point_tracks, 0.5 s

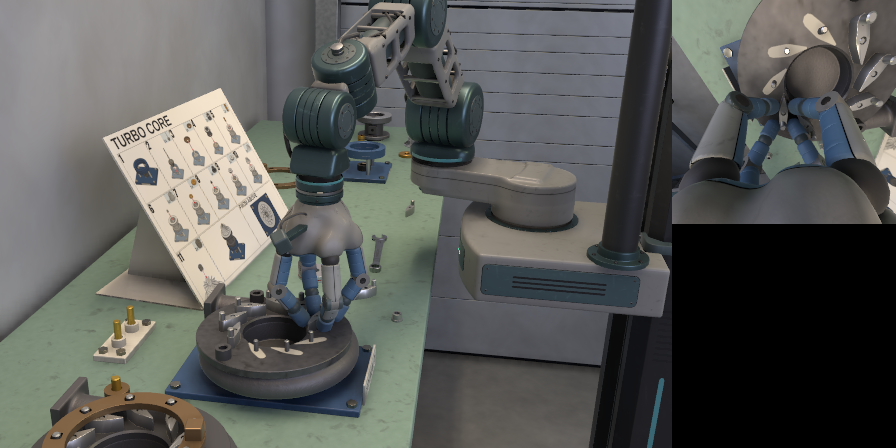R -23 116 1024, -1 94 35, -31 -34 89, 22, tips 0 -22 157, 22 0 157, 0 19 157, -22 0 157. Base. Camera 555, 1 -94 -35
0: (318.3, 226.1, 0.981)
1: (322.8, 317.9, 1.005)
2: (313.4, 303.9, 1.042)
3: (0.000, -0.022, 0.157)
4: (0.022, 0.000, 0.157)
5: (0.000, 0.019, 0.157)
6: (-0.022, 0.000, 0.157)
base: (0.000, 0.000, 0.000)

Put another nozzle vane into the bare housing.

0: (326.2, 193.6, 0.994)
1: (330.2, 285.5, 1.016)
2: (321.1, 271.9, 1.056)
5: (0.000, 0.022, 0.157)
